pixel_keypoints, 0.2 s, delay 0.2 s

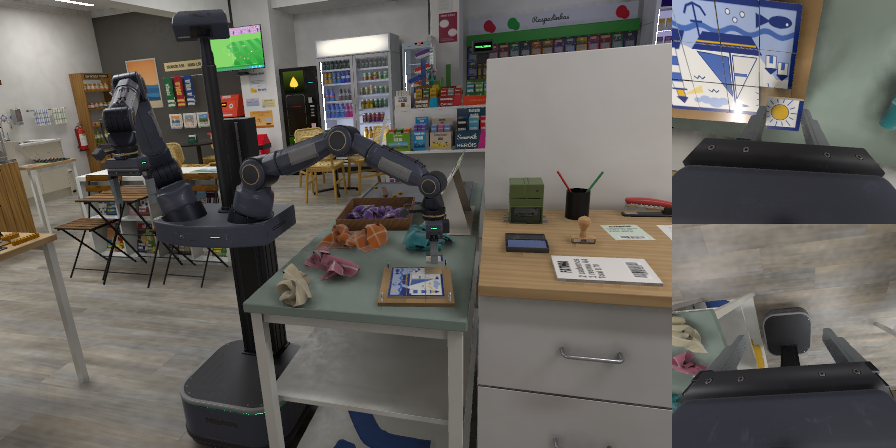R -573 -69 1333, 7 95 29, -95 -2 33, 110. L 296 98 1408, 8 96 28, 17 -29 94, 49. Base. Camera 576, -8 -96 -28

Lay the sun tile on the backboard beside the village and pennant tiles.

L596499504596550501597560507 B500500500
